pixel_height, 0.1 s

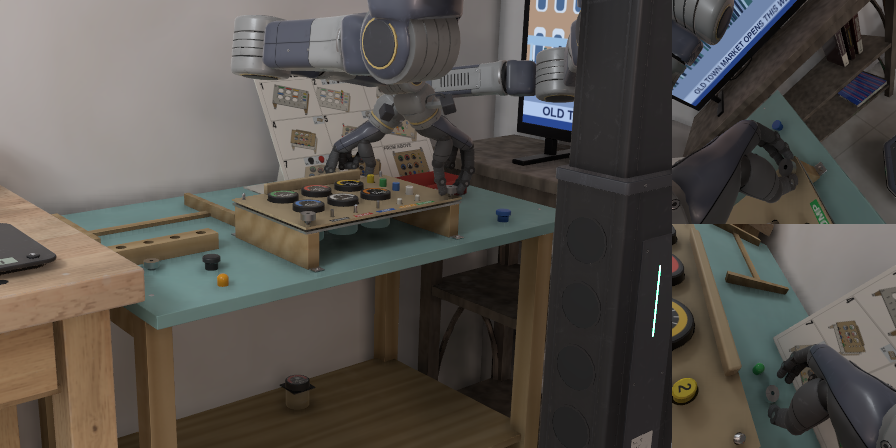R 35 459 1900, 0 100 0, -97 0 23, 38, tips 15 20 124, 24 74 126, 6 73 125, -10 40 66, -22 39 60. L 213 408 1684, -2 100 0, -85 -2 -52, 18, tips 16 -30 125, 23 -62 125, 6 -63 125, -10 -43 56, -22 -41 51. Base. Camera 500, 0 27 96, 100 -1 0

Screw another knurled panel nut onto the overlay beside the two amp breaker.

R350184042500500500499t500500500i500500500m500500501r500500500l500500500 L449186092501507499485t498488497i499504499m500507498r500500500l501500500 B500500500
